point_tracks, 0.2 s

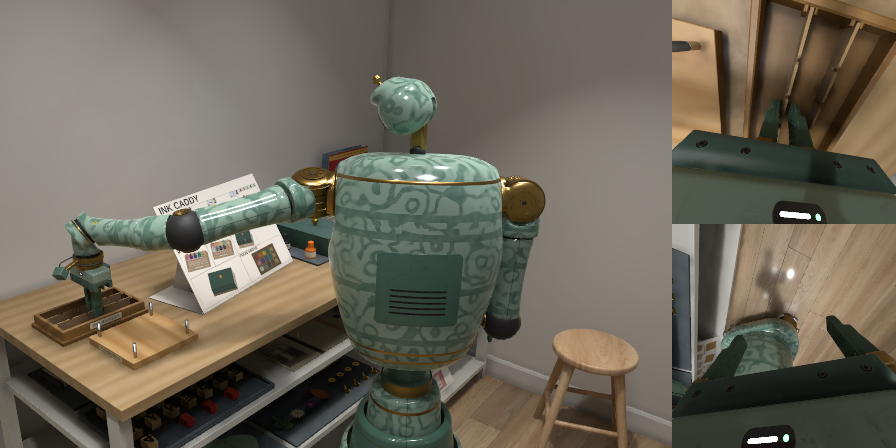R 408 343 1856, -2 95 32, 100 4 -5, 110. L -595 214 1501, -2 95 32, -78 -21 59, 14. Base. Camera 1573, 2 -95 -32
0: (472.2, 299.7, 1.817)
1: (447.1, 334.4, 1.859)
2: (490.1, 336.3, 1.853)
10: (88.4, 264.7, 1.462)
11: (90.3, 307.6, 1.511)
12: (97.8, 311.7, 1.491)
base: (0.000, 0.000, 0.000)

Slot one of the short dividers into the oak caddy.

0: (472.2, 299.7, 1.817)
1: (447.2, 334.4, 1.859)
2: (490.1, 336.3, 1.853)
10: (88.5, 263.4, 1.461)
11: (90.4, 306.3, 1.510)
12: (97.9, 310.4, 1.490)
